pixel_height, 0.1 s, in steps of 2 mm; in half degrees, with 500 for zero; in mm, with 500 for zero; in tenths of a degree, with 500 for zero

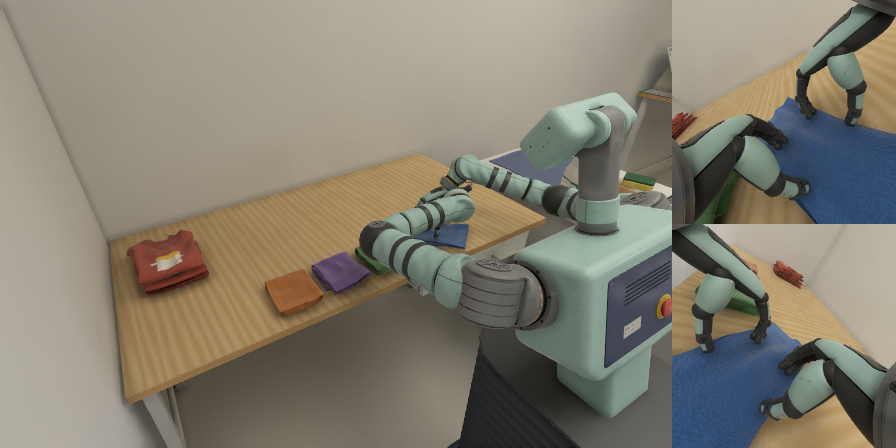R 282 716 1104, -7 96 -26, -99 -5 11, 46, tips 13 10 105, 18 69 106, 4 69 105. L 257 716 1026, 11 96 24, 82 5 -56, 54, tips 13 -6 104, 17 -73 106, 3 -72 105. Base. Camera 1523, -2 55 84, 100 4 0

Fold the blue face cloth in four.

R428219402500500500501t500500500i500500500m500500500 L425232402500500500501t500500500i500500499m500500500 B500500500
